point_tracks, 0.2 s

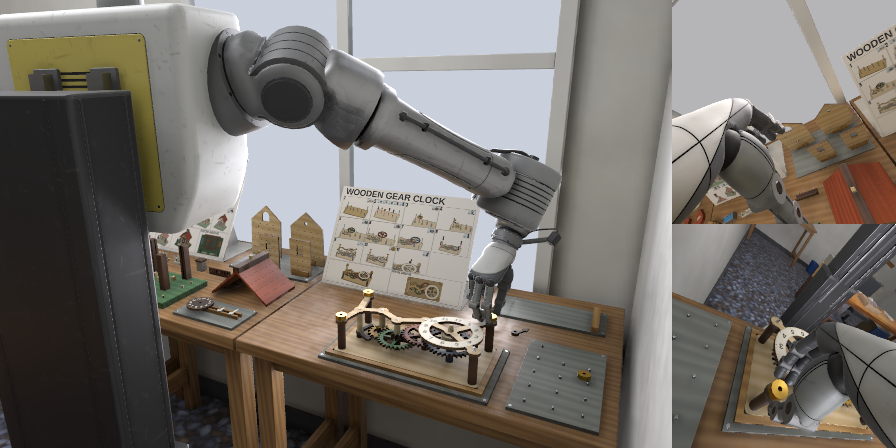R 332 191 1109, 2 96 29, -76 20 -62, 29, tips 15 28 134, 26 73 135, 7 73 135, -11 44 71. L -280 -168 1396, 2 96 29, -33 28 -90, 104, tips 9 10 133, 25 -112 135, 7 -113 135, -11 -113 131. Base. Camera 607, -2 -96 -29
0: (494.5, 259.8, 1.074)
1: (497.2, 308.9, 1.124)
2: (484.0, 316.0, 1.094)
3: (0.015, 0.028, 0.134)
4: (0.026, 0.073, 0.135)
5: (0.007, 0.073, 0.135)
6: (-0.011, 0.044, 0.071)
10: (227.5, 114.9, 1.362)
11: (218.7, 164.3, 1.340)
12: (242.2, 156.6, 1.452)
13: (0.009, 0.010, 0.133)
14: (0.025, -0.112, 0.135)
15: (0.007, -0.113, 0.135)
16: (-0.011, -0.113, 0.131)
base: (0.000, 0.000, 0.000)

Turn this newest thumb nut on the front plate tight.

0: (494.5, 259.6, 1.074)
1: (496.1, 309.4, 1.121)
2: (485.1, 315.3, 1.096)
3: (0.016, 0.032, 0.134)
4: (0.026, 0.068, 0.135)
5: (0.007, 0.068, 0.135)
10: (227.4, 115.0, 1.362)
11: (218.6, 164.4, 1.341)
12: (242.1, 156.7, 1.452)
